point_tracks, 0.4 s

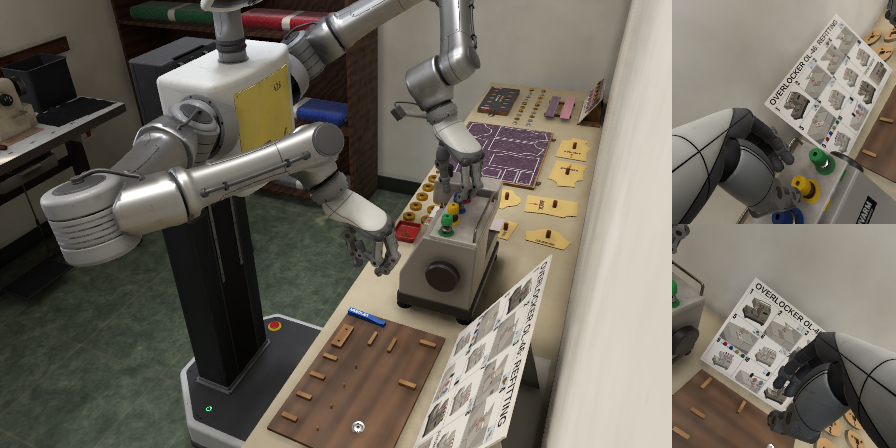R 60 68 984, 4 83 55, 90 21 -38, 26, tips 15 30 134, 26 72 136, 6 71 135, -11 43 71. L 246 -68 1159, 4 83 56, -60 -43 68, 27, tips 15 -29 135, 25 -72 135, 7 -72 135, -11 -43 71. Base. Camera 894, -4 -83 -55
0: (368.4, 203.6, 0.917)
1: (357.1, 258.5, 0.992)
2: (381.0, 264.6, 0.975)
3: (0.015, 0.030, 0.134)
4: (0.026, 0.072, 0.136)
5: (0.006, 0.071, 0.135)
6: (-0.011, 0.043, 0.071)
10: (458.3, 137.5, 1.092)
11: (445.3, 186.0, 1.175)
12: (461.9, 194.7, 1.144)
13: (0.015, -0.029, 0.135)
14: (0.025, -0.072, 0.135)
15: (0.007, -0.072, 0.135)
16: (-0.011, -0.043, 0.071)
base: (0.000, 0.000, 0.000)

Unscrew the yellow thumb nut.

0: (368.4, 203.3, 0.917)
1: (357.1, 258.3, 0.992)
2: (380.9, 264.3, 0.975)
4: (0.026, 0.071, 0.135)
10: (457.8, 144.1, 1.101)
11: (444.9, 191.8, 1.184)
12: (461.4, 200.6, 1.152)
13: (0.015, -0.030, 0.135)
